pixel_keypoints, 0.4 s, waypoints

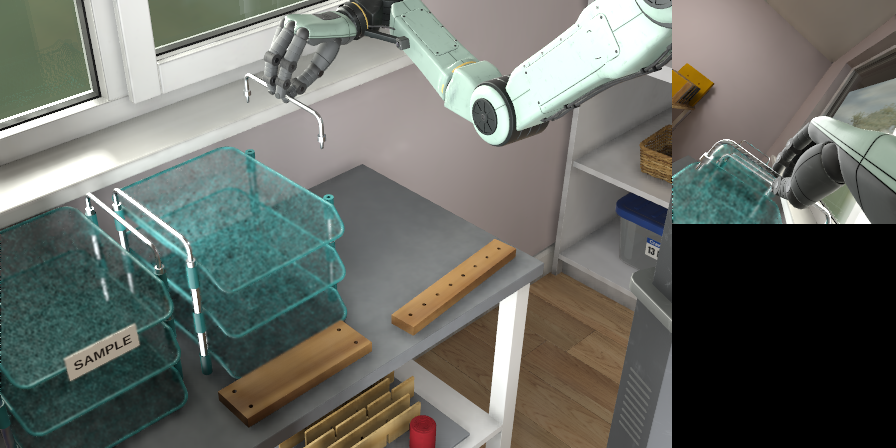R -88 -224 1488, -52 85 8, -60 -30 -74, 3, tips 20 43 148, 30 65 150, 8 65 149, -14 52 67. Base. Camera 1032, -3 -83 -56

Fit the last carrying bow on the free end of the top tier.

R483260537453354533446349536t502514496i499493498m499494497r500500500 B500500500
